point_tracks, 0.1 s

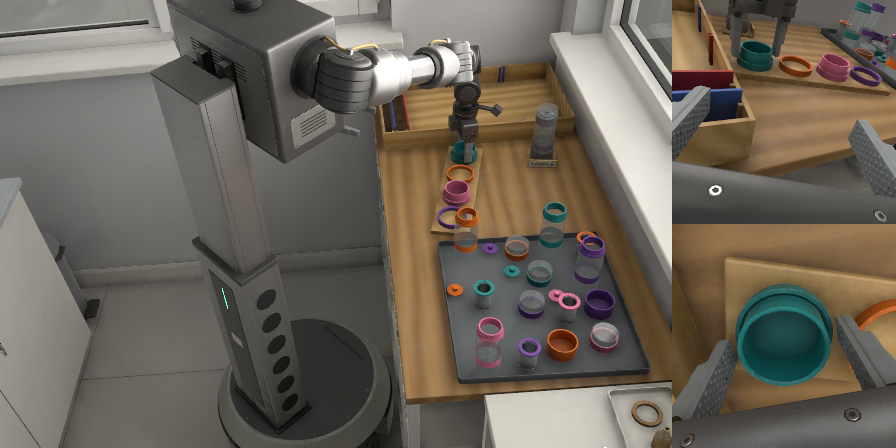R 368 -215 2053, 9 73 68, 12 67 -74, 79. L 81 -299 2078, 90 35 -24, -43 64 -64, 110. Base. Camera 1305, -9 -73 -68
0: (464.7, 113.1, 1.972)
1: (458.9, 138.0, 2.089)
2: (467.4, 158.3, 2.016)
10: (325.6, 107.1, 2.107)
11: (353.6, 132.6, 2.036)
12: (371.5, 108.1, 2.120)
base: (0.000, 0.000, 0.000)

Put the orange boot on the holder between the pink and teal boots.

0: (464.8, 108.8, 1.962)
1: (459.0, 134.1, 2.080)
2: (467.6, 154.4, 2.007)
10: (325.5, 107.1, 2.107)
11: (353.5, 132.6, 2.036)
12: (371.4, 108.1, 2.120)
